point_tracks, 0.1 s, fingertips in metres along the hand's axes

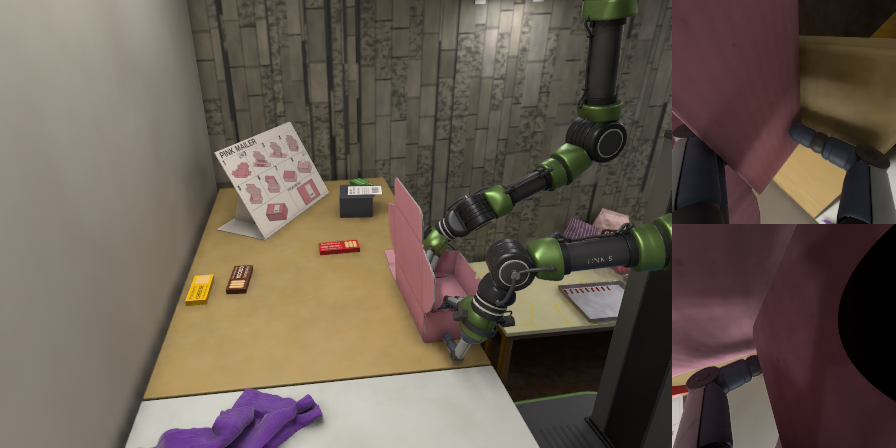R 181 135 1159, -62 78 -10, 34 15 -93, 1, tips 0 -9 126, 12 9 130, -12 10 130. L 226 225 954, -33 41 85, -8 89 -46, 14, tips 0 14 127, 12 -18 129, -12 -15 132. Base. Camera 643, -4 -90 -43
0: (434.0, 239.2, 1.171)
1: (403.9, 274.9, 1.169)
2: (407.9, 277.1, 1.150)
3 thumb: (0.000, -0.009, 0.126)
4 index: (0.012, 0.009, 0.130)
5 middle: (-0.012, 0.010, 0.130)
10: (476.5, 316.9, 0.852)
11: (443.0, 338.4, 0.946)
12: (442.5, 322.5, 0.961)
13 thumb: (0.000, 0.014, 0.127)
14 index: (0.012, -0.018, 0.129)
15 middle: (-0.012, -0.015, 0.132)
base: (0.000, 0.000, 0.000)

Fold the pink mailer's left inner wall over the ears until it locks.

0: (434.6, 238.5, 1.172)
1: (403.3, 273.5, 1.173)
2: (409.3, 276.5, 1.144)
3 thumb: (0.000, -0.016, 0.128)
4 index: (0.012, 0.015, 0.130)
5 middle: (-0.012, 0.015, 0.130)
10: (477.1, 312.5, 0.853)
11: (445.8, 340.0, 0.942)
12: (444.2, 318.8, 0.965)
13 thumb: (0.000, 0.023, 0.128)
14 index: (0.012, -0.027, 0.130)
15 middle: (-0.012, -0.025, 0.131)
base: (0.000, 0.000, -0.001)
